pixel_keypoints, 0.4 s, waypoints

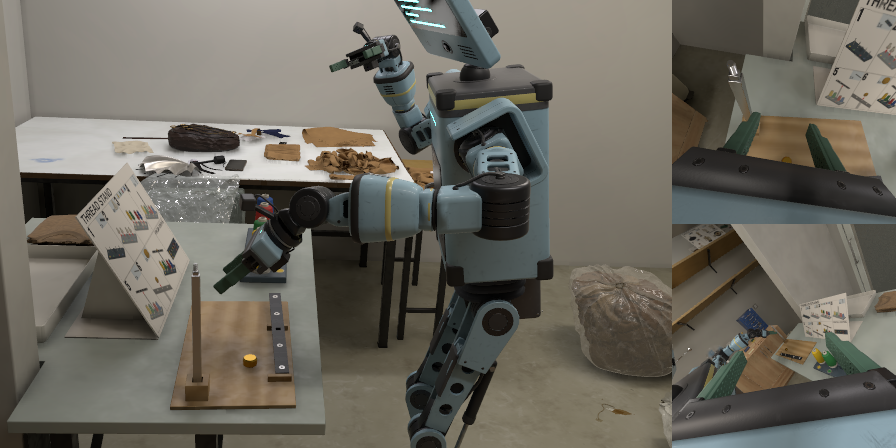R 39 -455 1947, -53 38 -76, -77 18 62, 110. L -195 95 1245, -76 60 27, 7 -33 94, 64. Base. Camera 724, 5 -94 -33

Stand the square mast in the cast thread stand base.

R534244500 L437525462386576454382607451 B500500500
